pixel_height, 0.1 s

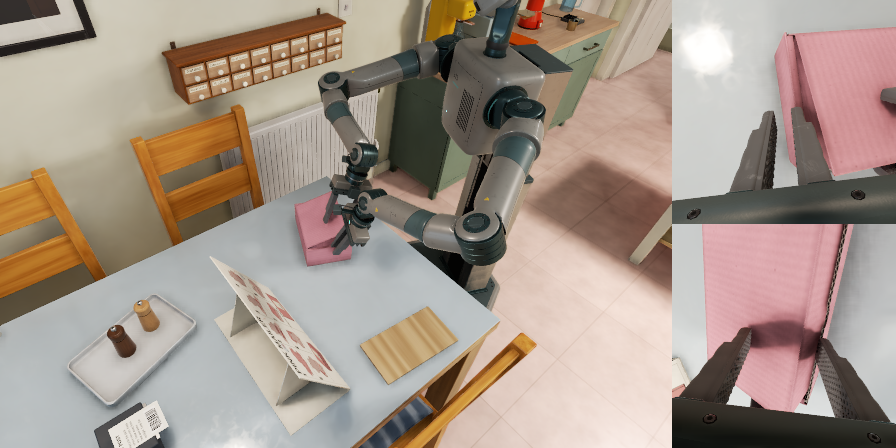R 22 989 1027, -31 94 -16, 92 34 20, 70. L 20 1010 917, -39 91 14, -22 -24 95, 17. Base. Camera 1100, 1 70 71, 100 -2 0

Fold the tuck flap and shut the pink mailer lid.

R338221102504499482507 L335248085499500500501 B500500500
